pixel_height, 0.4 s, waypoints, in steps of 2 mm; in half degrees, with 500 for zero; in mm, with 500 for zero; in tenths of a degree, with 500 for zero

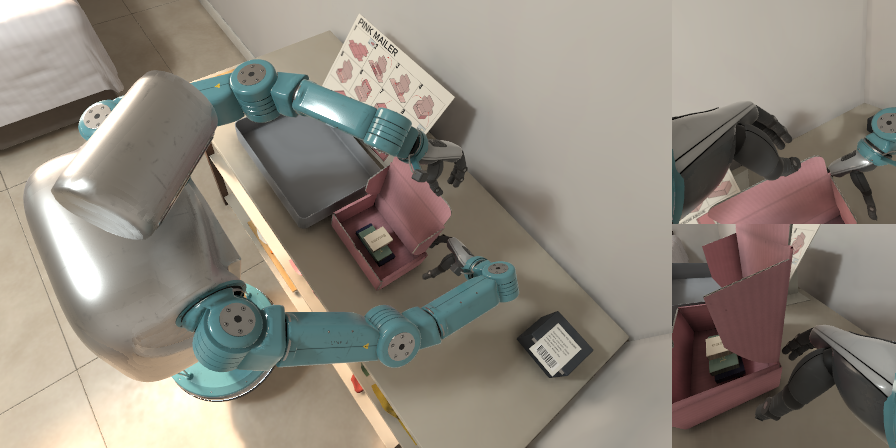R 329 886 355, -54 84 5, 24 10 96, 86, tips 15 -4 125, 21 97 125, 4 97 125. L 297 637 426, 36 90 -25, -82 18 -54, 25, tips 15 -27 124, 21 -67 125, 4 -67 125. Base. Camera 1767, 8 89 45, 100 -9 0

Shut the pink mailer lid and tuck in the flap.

R421255438499501499499t500500500i500500501m500500500 L442190555499501502492t500496500i500504500m500505500
